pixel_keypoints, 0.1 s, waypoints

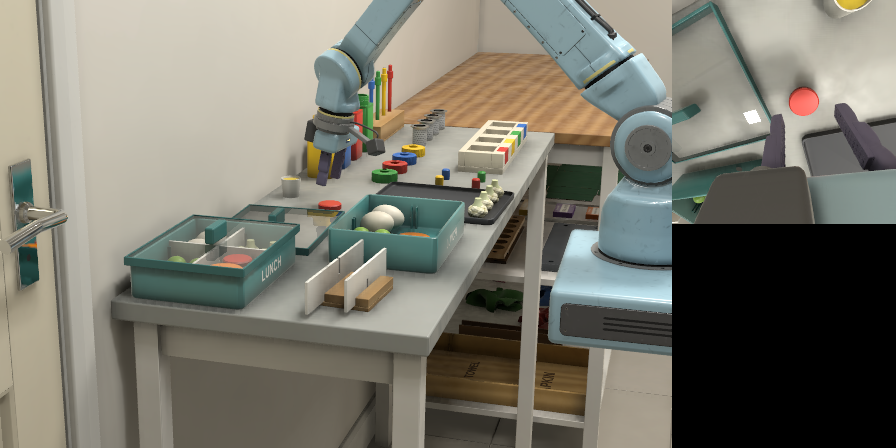R -22 -80 1934, -18 93 33, 39 -24 89, 51. Base. Camera 516, 0 -96 -28

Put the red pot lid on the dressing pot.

R499333500478439500495425500 B500500500
